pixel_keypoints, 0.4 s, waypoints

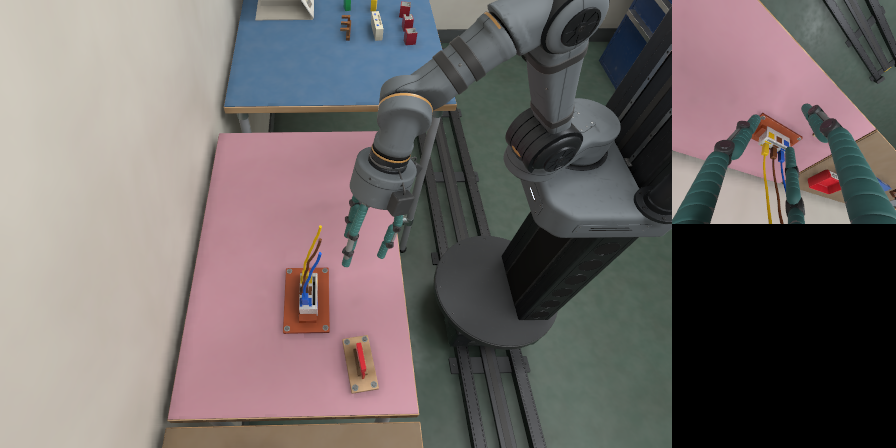R 45 46 827, -19 73 66, 98 19 7, 74. Base. Camera 811, 0 -56 -83

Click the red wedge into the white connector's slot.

R576600363519649374569650408 B500500500
